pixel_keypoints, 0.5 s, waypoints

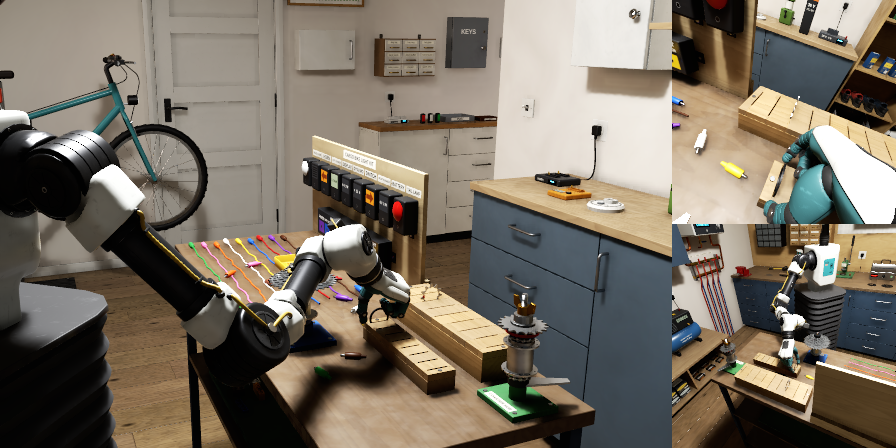R 87 182 1397, -14 82 56, 92 -10 38, 34, tips 15 13 124, 15 80 125, 6 43 74, -10 40 66, -21 39 60. Base. Camera 581, 1 -97 -25

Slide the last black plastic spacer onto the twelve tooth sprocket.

R553564500532636501552631498t500507500i500493500m500500499r500500500l500500499
